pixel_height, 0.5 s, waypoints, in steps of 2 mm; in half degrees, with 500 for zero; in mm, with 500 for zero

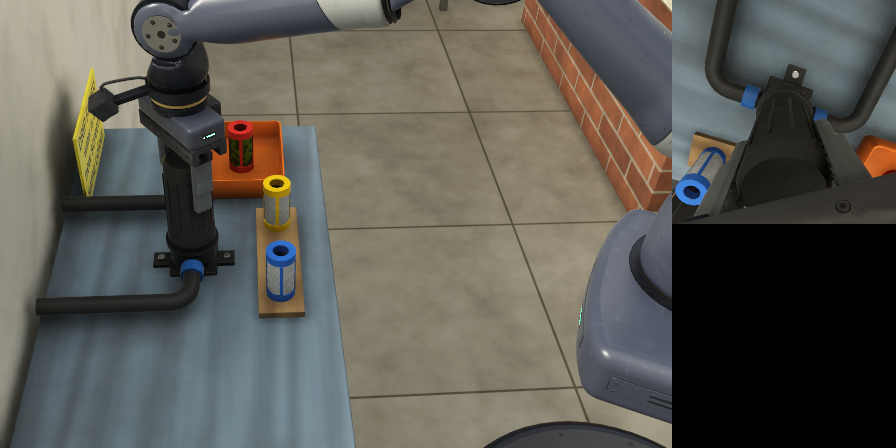R -152 627 787, 0 100 0, -66 0 76, 54. Camera 1569, 3 65 76, 100 -4 0

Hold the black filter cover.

R186186471501487501513
